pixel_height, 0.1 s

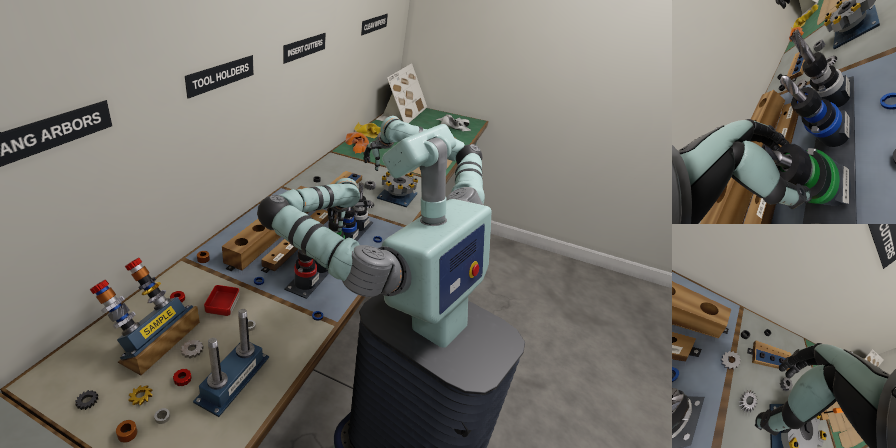R 182 767 1613, 0 100 0, -44 0 90, 58, tips 13 4 104, 20 74 106, 5 74 105. L 50 874 1344, 1 100 -1, 37 -1 -93, 53, tips 12 -6 105, 20 -72 105, 5 -72 105. Base. Camera 1002, 3 55 84, 100 -6 0

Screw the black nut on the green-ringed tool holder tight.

R371163235500500500499t499500500i500500500m500500501 L335222129500448501499t500500500i500500500m500499500 B500500500
